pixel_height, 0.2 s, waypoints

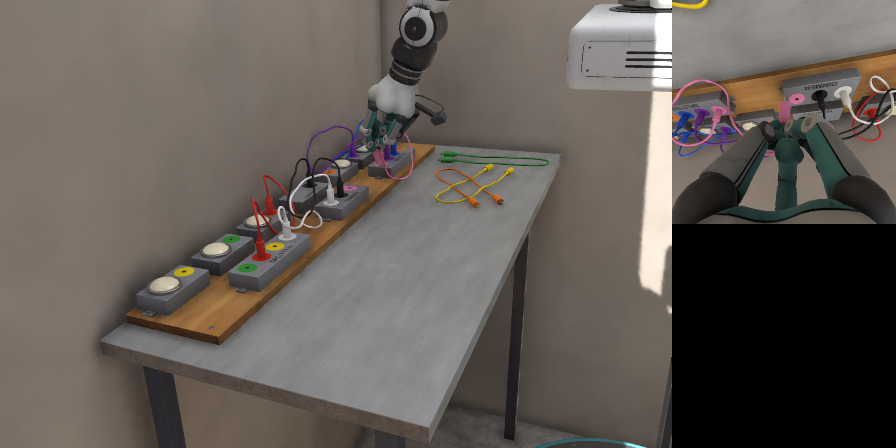R 63 344 1228, -34 91 21, -94 -34 -4, 20, tips 0 21 113, -5 5 130, 5 7 144, 15 -17 86, -9 -3 145. Base. Camera 473, -2 38 92, 100 5 0

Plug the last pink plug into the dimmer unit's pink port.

R366143133515481521485t500502498i490501488m493494494r497500507l509506494
